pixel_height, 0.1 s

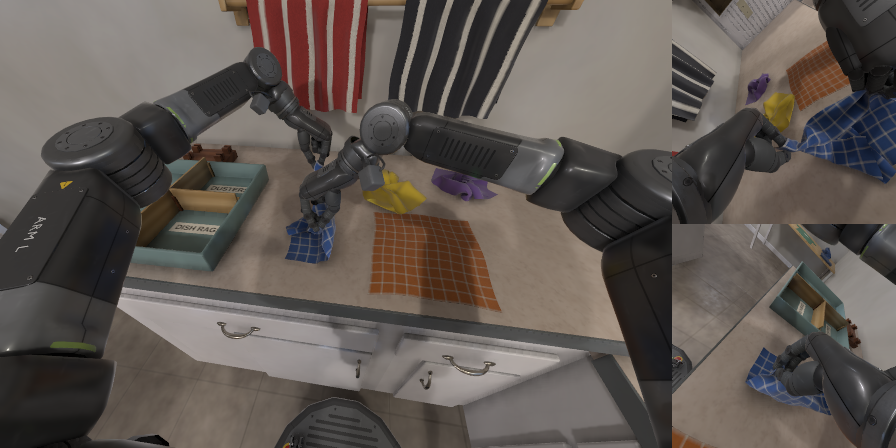R -31 321 336, 0 100 1, -99 0 13, 0, tips 19 48 121, 26 57 126, 6 51 123, -10 43 56, -22 42 51. L -50 291 519, 0 100 0, -100 0 0, 0, tips 11 -42 124, 17 -52 126, 6 -45 63, -10 -43 56, -22 -42 51. Base. Head 8 42. Camera 429, 0 70 72, 100 0 0

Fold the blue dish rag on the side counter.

R322216137499500500500t503531480i493476488m499485490r500500500l500500500 L319154170500501500500t507478491i503523489m500500500r500500500l501500500
